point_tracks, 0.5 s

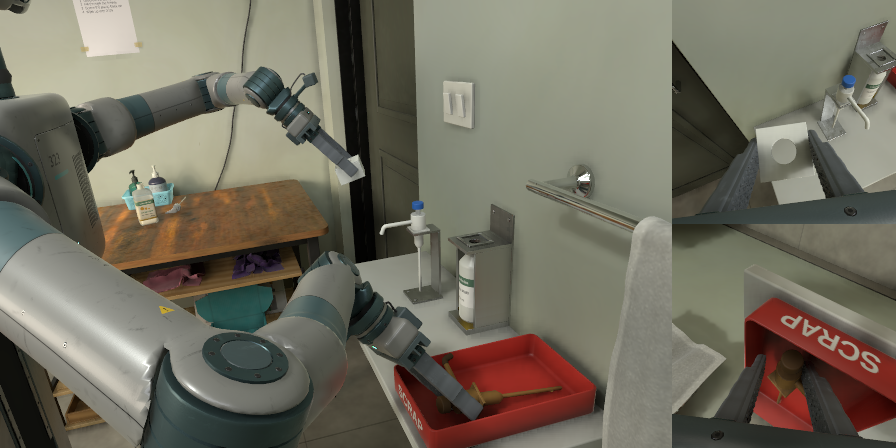R 180 257 676, 73 68 10, -24 12 96, 46. L 35 -132 1077, 74 64 21, -3 35 -94, 57. Base. Camera 522, -9 -93 -34
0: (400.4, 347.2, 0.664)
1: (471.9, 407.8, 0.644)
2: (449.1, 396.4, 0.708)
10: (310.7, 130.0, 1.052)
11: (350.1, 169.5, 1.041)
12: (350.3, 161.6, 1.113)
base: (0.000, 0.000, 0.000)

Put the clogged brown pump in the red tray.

0: (386.9, 328.1, 0.658)
1: (458.7, 388.6, 0.638)
2: (436.9, 378.8, 0.702)
10: (310.7, 130.0, 1.052)
11: (350.1, 168.9, 1.046)
12: (350.3, 162.1, 1.109)
